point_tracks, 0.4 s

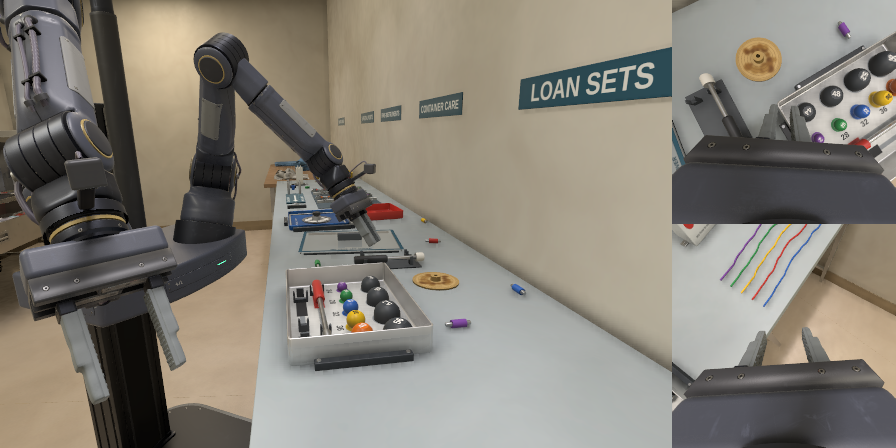R -168 123 332, 46 86 -24, -71 19 -68, 51. L 88 36 932, 51 86 -6, -47 22 -85, 17. Base. Camera 366, -3 -97 -24
0: (93.6, 245.5, 0.361)
1: (178.0, 351.2, 0.356)
2: (89.6, 388.1, 0.308)
10: (345.8, 195.4, 0.939)
11: (368.6, 240.2, 0.916)
12: (374.8, 236.2, 0.948)
base: (0.000, 0.000, 0.000)

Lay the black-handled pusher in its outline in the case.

0: (93.6, 246.0, 0.361)
1: (177.8, 351.7, 0.356)
2: (89.4, 388.5, 0.308)
10: (357.0, 193.3, 0.974)
11: (383.5, 234.4, 0.967)
12: (384.5, 230.5, 1.002)
